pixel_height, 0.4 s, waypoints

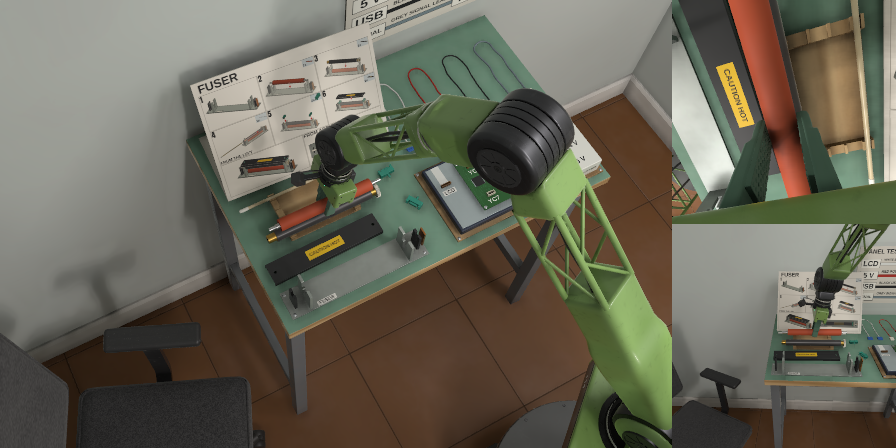R 10 1606 859, -15 99 -7, -47 -1 88, 27. Camera 1680, 2 89 45, 100 -2 0

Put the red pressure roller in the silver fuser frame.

R354253082502501495473
